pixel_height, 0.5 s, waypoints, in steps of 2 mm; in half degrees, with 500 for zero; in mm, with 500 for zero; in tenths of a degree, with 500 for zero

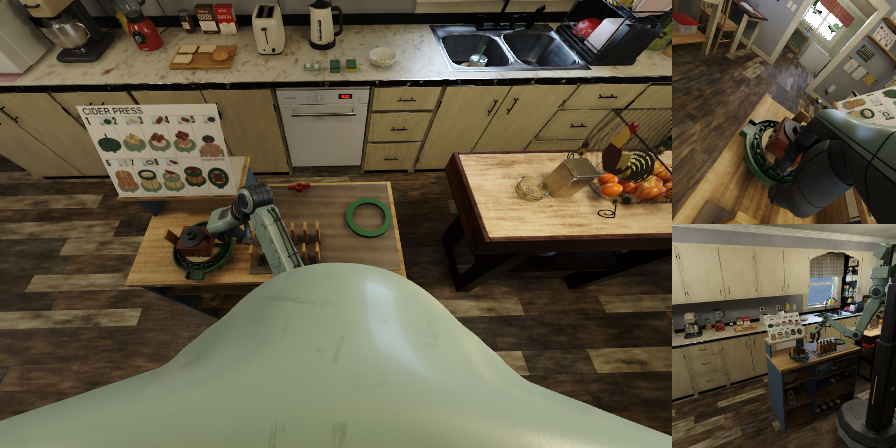R -344 746 368, -6 100 1, -100 -6 6, 9, tips 20 36 148, 21 77 150, 8 53 89, -13 48 80. Base. Camera 1743, 0 87 50, 100 0 0

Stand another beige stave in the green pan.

R247244490499499499499t500500500i501500500m500500500r500500500 B500500500
